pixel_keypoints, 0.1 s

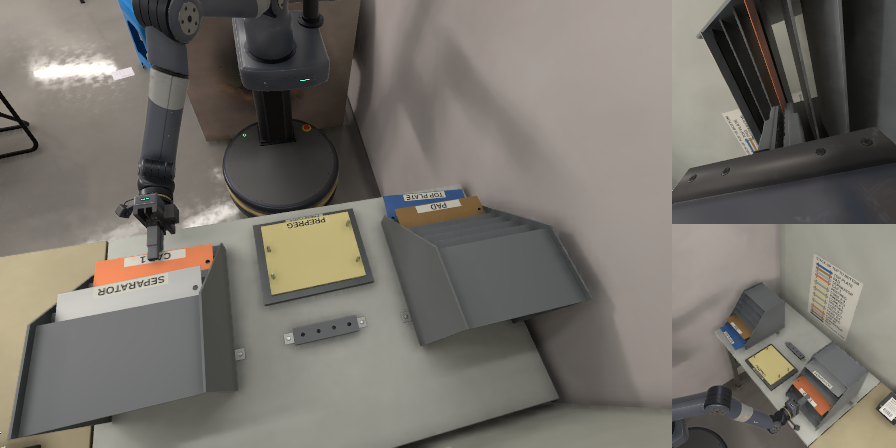R -381 67 689, 21 88 -42, -8 45 89, 6. Base. Camera 798, 8 -45 -89

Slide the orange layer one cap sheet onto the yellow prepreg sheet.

R321473501318543505322549497 B500500500
